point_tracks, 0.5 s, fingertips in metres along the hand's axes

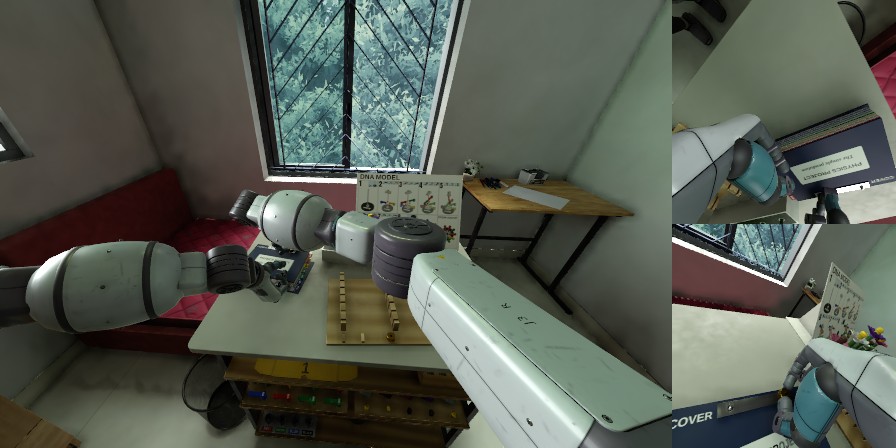R -161 98 818, 0 84 54, 80 -33 51, 5, tips 25 41 133, 26 77 135, 9 56 79. L -168 145 705, 25 -28 93, -19 -95 -24, 0, tips 22 -43 153, 24 -74 156, 9 -54 93. Base. Head 0 32. Camera 572, 0 -85 -53
0: (287.0, 222.1, 0.754)
1: (287.8, 251.3, 0.812)
2: (293.9, 248.6, 0.824)
3 thumb: (0.025, 0.041, 0.133)
4 index: (0.026, 0.077, 0.135)
5 middle: (0.009, 0.056, 0.079)
10: (260.7, 290.3, 0.594)
11: (281.0, 266.0, 0.703)
12: (282.6, 271.9, 0.708)
13 thumb: (0.022, -0.043, 0.153)
14 index: (0.024, -0.074, 0.156)
15 middle: (0.009, -0.054, 0.093)
base: (0.000, 0.000, 0.000)
head: (-0.002, 0.559)

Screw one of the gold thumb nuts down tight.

0: (287.9, 221.9, 0.760)
1: (290.8, 252.3, 0.811)
2: (292.4, 247.2, 0.836)
3 thumb: (0.025, 0.038, 0.133)
4 index: (0.026, 0.079, 0.135)
10: (260.9, 292.2, 0.599)
11: (280.7, 266.7, 0.706)
12: (282.8, 274.6, 0.713)
14 index: (0.023, -0.088, 0.157)
15 middle: (0.008, -0.054, 0.093)
head: (-0.002, 0.562)
